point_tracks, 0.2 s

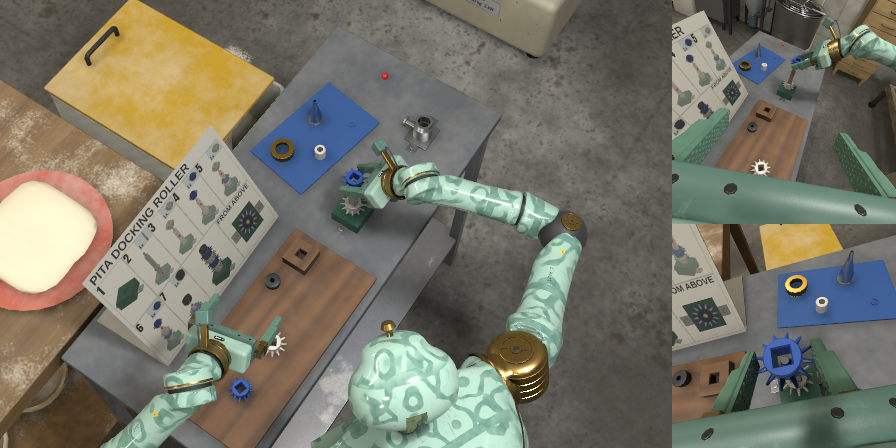R 40 -94 1984, -61 -8 79, 57 -74 37, 55. L -161 157 1655, 34 -50 80, 93 31 -21, 110. Base. Camera 1910, 0 -44 -90
0: (391.1, 181.0, 1.890)
1: (343.9, 191.3, 1.970)
2: (363.6, 165.9, 1.998)
10: (213.7, 353.0, 1.559)
11: (277.5, 323.9, 1.642)
12: (210.8, 299.8, 1.668)
base: (0.000, 0.000, 0.000)

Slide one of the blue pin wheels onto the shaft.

0: (390.5, 184.7, 1.903)
1: (345.2, 192.7, 1.986)
2: (361.7, 171.4, 2.009)
10: (213.7, 353.2, 1.559)
11: (277.5, 324.1, 1.641)
12: (210.9, 300.0, 1.668)
